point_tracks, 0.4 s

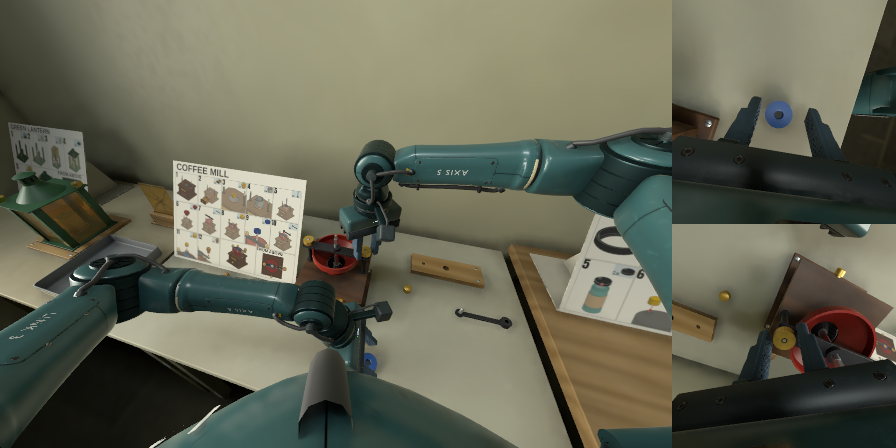R 67 60 499, 1 75 66, -93 25 -27, 31. L 71 273 460, 50 70 51, -15 65 -74, 53. Base. Head -2 41. Camera 558, 0 -75 -66
0: (370.0, 206.8, 0.419)
1: (375.1, 246.6, 0.505)
2: (354.8, 253.1, 0.492)
10: (341.2, 329.3, 0.399)
11: (368.7, 376.7, 0.433)
12: (370.0, 337.8, 0.487)
base: (0.000, 0.000, 0.000)
head: (-0.031, 0.719)

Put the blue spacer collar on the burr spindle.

0: (370.2, 207.1, 0.419)
1: (368.5, 245.0, 0.510)
2: (361.3, 255.2, 0.487)
